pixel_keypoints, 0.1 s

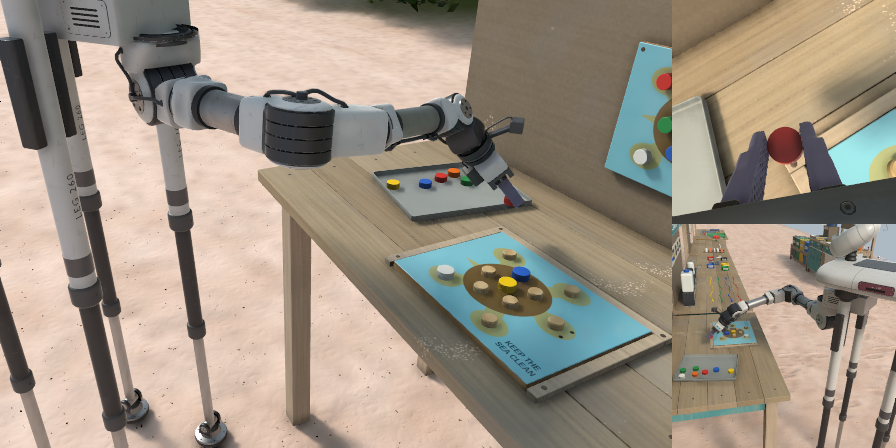R 350 -57 1109, 65 62 44, 12 49 -86, 29. Base. Camera 570, 3 -87 -49

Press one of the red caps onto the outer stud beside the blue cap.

R641415461674475450677482472
